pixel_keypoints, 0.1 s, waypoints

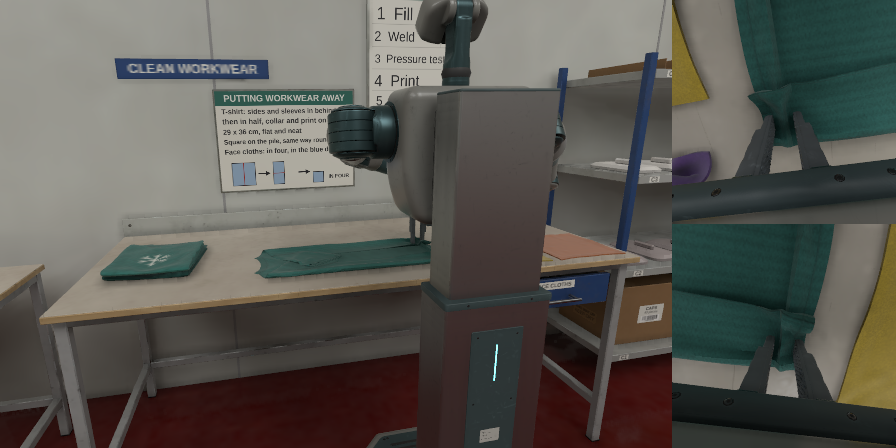R 368 113 1445, 2 97 25, 98 -7 19, 28. L 327 63 1645, 2 97 25, -98 7 -19, 28. Base. Camera 1285, -2 -97 -24

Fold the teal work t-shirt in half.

R603498500596548500606547499 L578479501574524501582522500 B500500500
